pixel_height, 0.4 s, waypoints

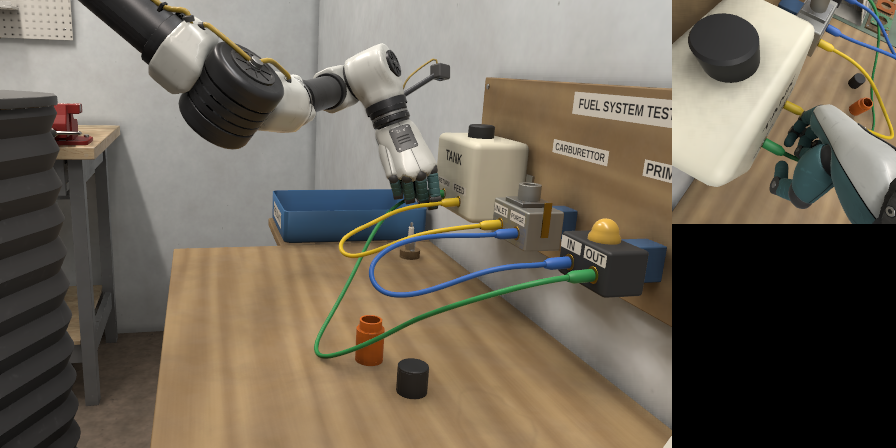R 152 212 982, 25 88 40, 28 33 -90, 10, tips 17 29 107, 18 65 107, 6 44 73, -10 40 62, -21 39 57. Base. Camera 368, 1 25 97, 100 -3 0

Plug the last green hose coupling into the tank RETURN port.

R429201156496504504501t501501500i500502501m500500501r500499503l500500502 B500500500
